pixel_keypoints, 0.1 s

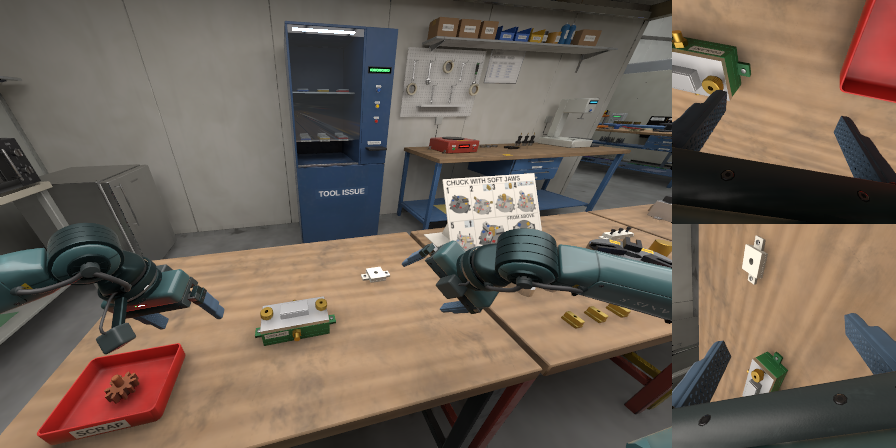R 195 129 479, -27 41 87, 62 76 -17, 110. L -282 179 430, 15 68 72, -98 18 3, 104. Base. Camera 506, 0 -89 -46

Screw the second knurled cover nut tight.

R634569499569552499611625499 L261618397290664432360634453 B500500500
